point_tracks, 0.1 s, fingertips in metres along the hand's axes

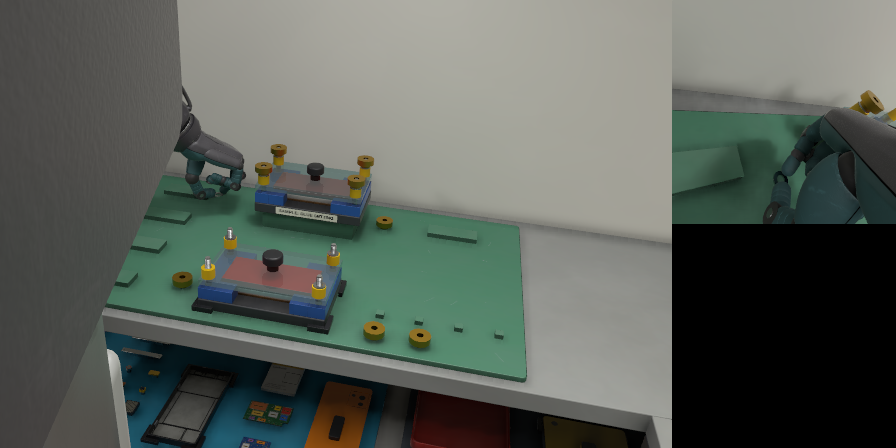R -199 -44 1141, -4 88 48, 86 -22 46, 0, tips 18 36 104, 19 58 104, 7 32 74, -8 29 68, -17 31 59. Base. Camera 536, 5 -88 -47
0: (214.4, 130.9, 1.083)
1: (212.4, 198.5, 1.136)
2: (223.5, 196.1, 1.145)
3 thumb: (0.018, 0.036, 0.104)
4 index: (0.019, 0.058, 0.104)
5 middle: (0.007, 0.032, 0.074)
6 ring: (-0.008, 0.029, 0.068)
7 little: (-0.017, 0.031, 0.059)
base: (0.000, 0.000, 0.000)

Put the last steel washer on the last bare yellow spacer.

0: (212.4, 130.3, 1.030)
1: (210.3, 201.0, 1.084)
2: (222.3, 199.1, 1.092)
3 thumb: (0.018, 0.039, 0.102)
4 index: (0.020, 0.053, 0.102)
5 middle: (0.007, 0.033, 0.073)
6 ring: (-0.008, 0.029, 0.065)
7 little: (-0.016, 0.031, 0.060)
